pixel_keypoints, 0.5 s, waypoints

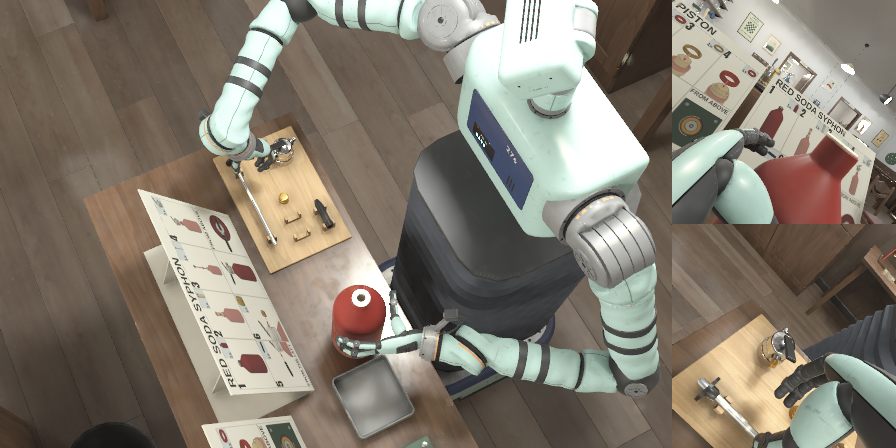R -181 -117 1775, -30 51 81, 85 -25 47, 37, tips 13 15 105, 18 64 106, 4 64 105. L 51 164 1570, -66 -65 37, 75 -60 28, 81, tips 13 26 94, 18 -105 94, 3 -105 95. Base. Camera 1677, 2 -40 -91

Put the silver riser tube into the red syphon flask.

R421385527401437528418430523t500509499i500490499m500492500 L572702500t500500500i500500500m500500500 B500500500
